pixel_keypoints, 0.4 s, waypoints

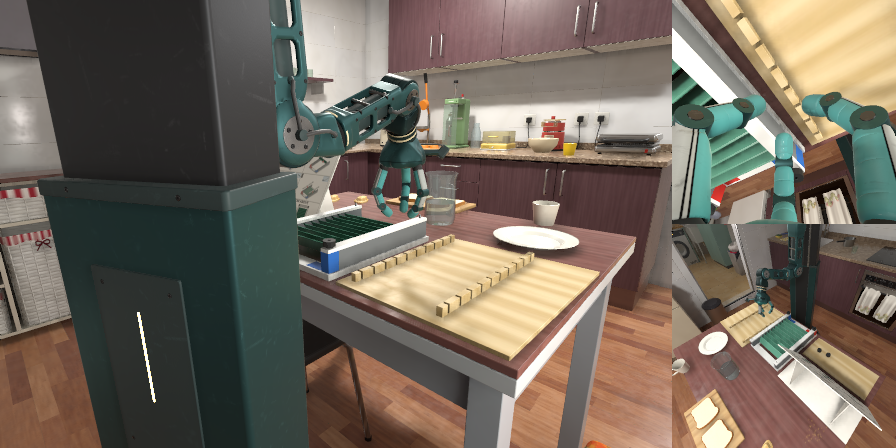R 142 -32 818, 2 97 26, -35 25 -90, 39, tips 0 -28 152, 24 14 152, -24 14 152. Base. Camera 322, -2 -96 -26

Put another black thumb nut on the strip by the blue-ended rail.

R566393498567472502561482495t500500500i500500500m500501500 B513501562
